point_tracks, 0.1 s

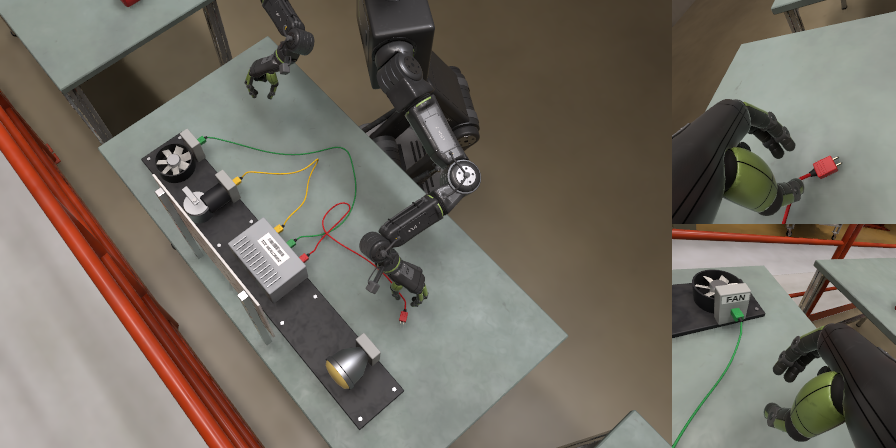R -223 -393 1950, -9 65 75, -98 -20 6, 30, tips 15 24 124, 23 69 125, 6 69 125, -10 40 66, -22 39 60. L 192 205 1771, -2 57 82, -96 -23 13, 29, tips 15 -25 125, 24 -69 125, 6 -69 125, -10 -40 66, -22 -39 59. Base. Camera 1787, -3 -41 -91
0: (261.3, 59.6, 1.860)
1: (269.3, 94.5, 1.949)
2: (253.3, 91.4, 1.952)
3: (0.015, 0.024, 0.124)
4: (0.023, 0.069, 0.125)
5: (0.006, 0.069, 0.125)
6: (-0.010, 0.040, 0.066)
7: (-0.022, 0.039, 0.060)
10: (410.1, 275.8, 1.672)
11: (396.4, 295.5, 1.774)
12: (413.8, 299.9, 1.767)
13: (0.015, -0.025, 0.125)
14: (0.024, -0.069, 0.125)
15: (0.006, -0.069, 0.125)
16: (-0.010, -0.040, 0.066)
17: (-0.022, -0.039, 0.059)
base: (0.000, 0.000, 0.000)

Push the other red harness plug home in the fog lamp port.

0: (261.3, 59.7, 1.860)
1: (269.3, 94.6, 1.949)
2: (253.3, 91.5, 1.952)
5: (0.006, 0.068, 0.126)
7: (-0.021, 0.039, 0.060)
10: (409.5, 279.1, 1.678)
11: (396.2, 298.5, 1.780)
12: (413.5, 302.7, 1.774)
17: (-0.021, -0.039, 0.060)
